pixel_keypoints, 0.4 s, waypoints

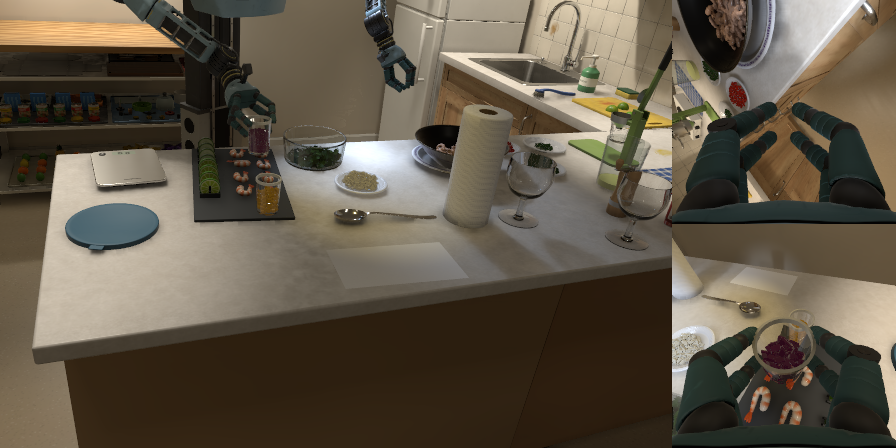R -190 -242 1431, 47 81 -35, -80 22 -56, 50, tips 19 -33 130, 19 33 131, -19 33 131, -19 -32 131. L 232 -466 1957, 44 88 17, -75 26 60, 15, tips 19 16 131, 19 -15 131, -19 -16 131, -19 15 131. Base. Camera 1570, 9 -88 -47

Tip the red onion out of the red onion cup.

R432282560460329559443333566t500506499i500489498m500490498r500510498 Lt500500500i500500500m500500500r500500500 B500500500
